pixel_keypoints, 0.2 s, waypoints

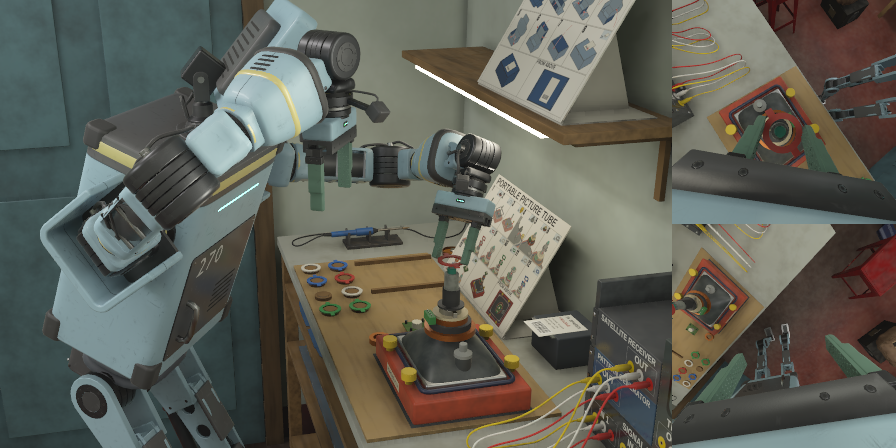R -7 -51 1311, 2 94 34, -34 33 -88, 110. L 227 62 1674, -27 96 -9, -83 -19 52, 51. Base. Camera 926, -2 -94 -34

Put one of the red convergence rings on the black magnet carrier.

R493334501509430501480467501 L628490508600571506628581510 B500500500
